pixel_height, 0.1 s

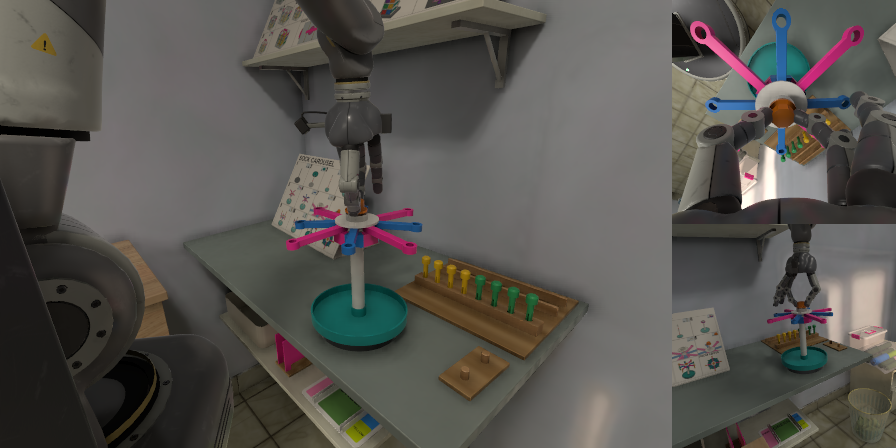R 31 170 626, 1 100 7, 22 -7 97, 23, tips 0 -26 175, 30 94 176, 0 20 177, -30 95 177. Base. Camera 444, -1 33 94, 100 4 0

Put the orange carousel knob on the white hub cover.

R356199274501544500485t500525489i500500500m500462480r500500499 B500500500
